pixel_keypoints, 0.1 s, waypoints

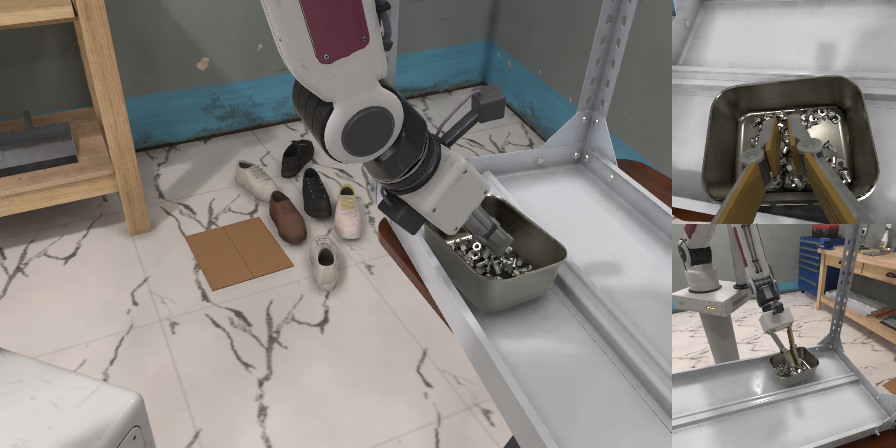R 171 13 688, 59 38 71, 53 49 -70, 10. Camera 1194, 0 -82 -57

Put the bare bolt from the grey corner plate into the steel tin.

R603447499638501508667532492
